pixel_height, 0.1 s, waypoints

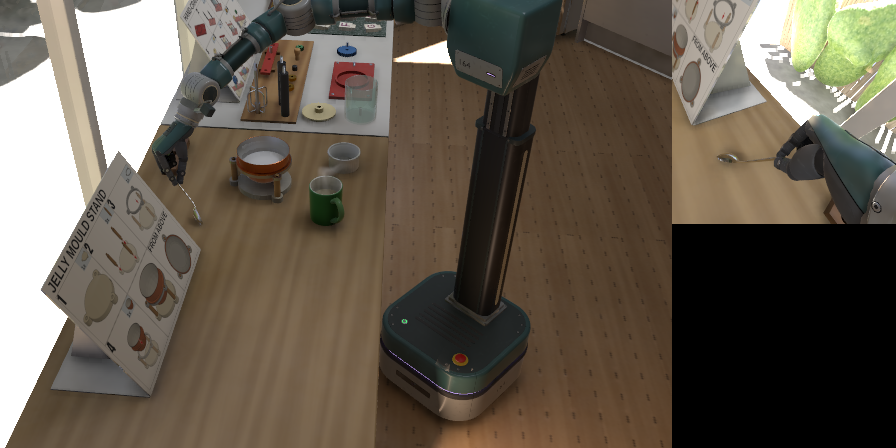R -367 1094 1519, 14 95 -27, -89 0 -45, 0, tips 16 41 125, 16 52 126, 6 45 62, -10 43 56, -22 42 51. Base. Camera 1168, 1 63 78, 100 -2 0

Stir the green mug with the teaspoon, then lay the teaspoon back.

R174189034511500486501t503518494i503482493m500500501r500500500l500500500 B501501500
